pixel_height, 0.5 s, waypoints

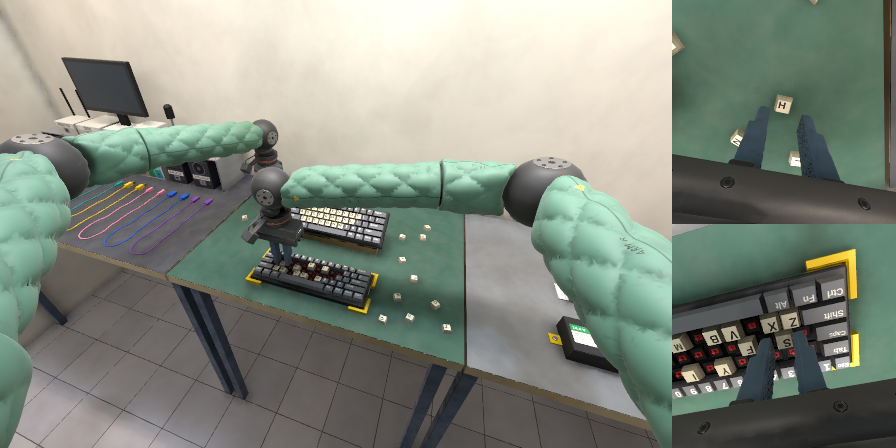R -135 524 546, 0 100 0, -94 0 33, 19. L -217 523 858, 0 100 0, -67 0 74, 28. Camera 571, 0 60 80, 100 0 0

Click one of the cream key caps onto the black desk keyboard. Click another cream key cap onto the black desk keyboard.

R282257048500500500481 L271196040
